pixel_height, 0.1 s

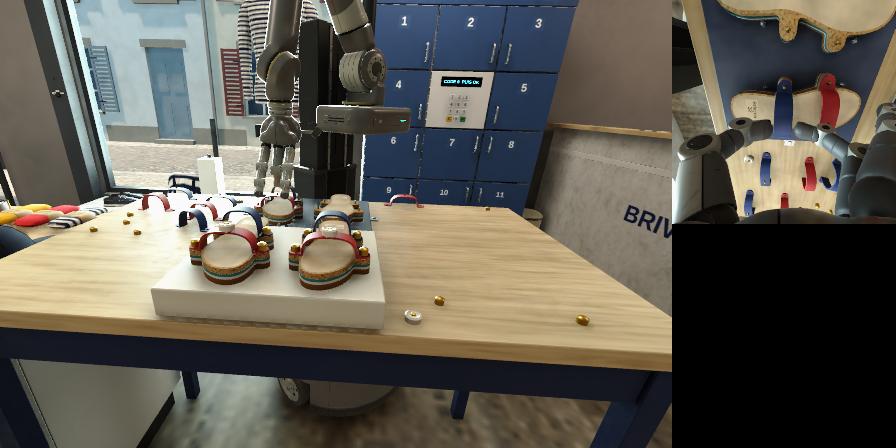R -136 200 811, 0 100 1, -6 1 -100, 26, tips 0 -26 157, 30 120 161, 0 23 160, -30 121 160. Base. Camera 284, 1 36 93, 100 -3 0

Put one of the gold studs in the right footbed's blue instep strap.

R282183083500500500501t500500500i500504497m500500501r500504497 B500500500
